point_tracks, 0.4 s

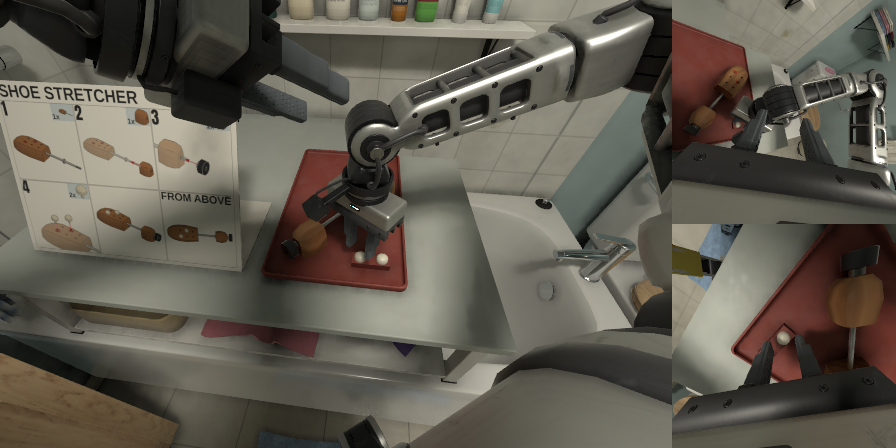R 43 37 477, 0 69 73, -74 -49 47, 31. L -20 -115 254, 70 1 71, 71 -2 -70, 47. Base. Head -26 46. Camera 427, 0 -69 -72
0: (365.1, 190.7, 0.390)
1: (371.5, 252.2, 0.465)
2: (348.4, 236.6, 0.489)
10: (163.9, 33.0, 0.168)
11: (339.1, 85.2, 0.230)
12: (291.0, 109.7, 0.277)
base: (0.000, 0.000, 0.000)
head: (-0.447, 0.806)

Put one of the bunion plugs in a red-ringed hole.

0: (365.6, 198.9, 0.402)
1: (371.7, 257.5, 0.477)
2: (349.3, 242.0, 0.501)
10: (163.7, 32.8, 0.168)
11: (339.0, 85.0, 0.230)
12: (290.9, 109.6, 0.277)
head: (-0.446, 0.806)
